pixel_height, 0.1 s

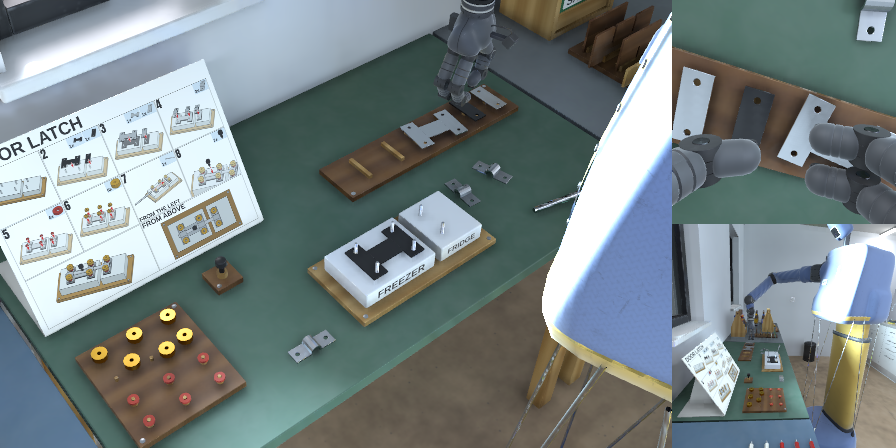R 257 1022 1389, -1 100 0, -60 -1 -80, 30, tips 0 -27 159, 15 26 160, -15 26 160. Base. Camera 1111, 1 71 71, 100 -1 0

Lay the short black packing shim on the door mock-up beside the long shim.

R467092065501519499501t500500499i500500500m500500499
